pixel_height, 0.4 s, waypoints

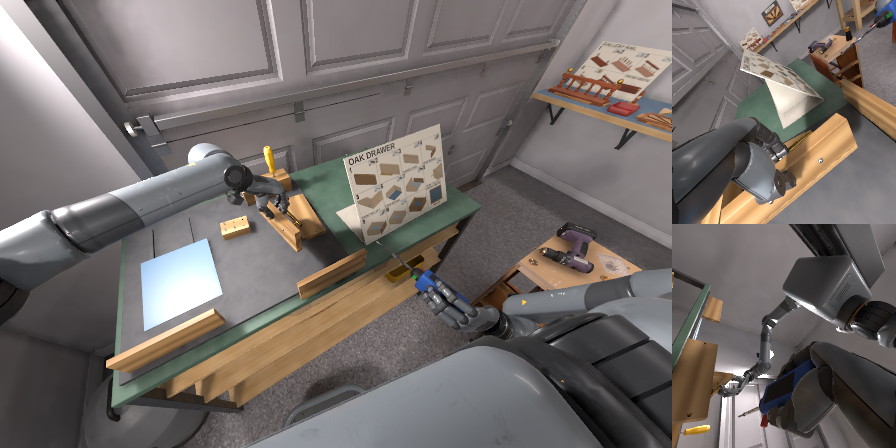R 229 500 231, -64 -9 76, -59 -57 -56, 36, tips 17 20 123, 26 71 125, 6 75 125, -14 68 121. L -176 467 454, -4 100 -2, -79 -4 -61, 11, tips 17 -34 123, 25 -62 124, 6 -61 125, -14 -60 121. Base. Camera 634, 0 75 66, 100 0 0

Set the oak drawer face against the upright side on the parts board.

R432290134500500500485t506544482i498472490m499482494r498500500 L274212168500500500489t507459478i498526487m500514493r499506498 B500500404
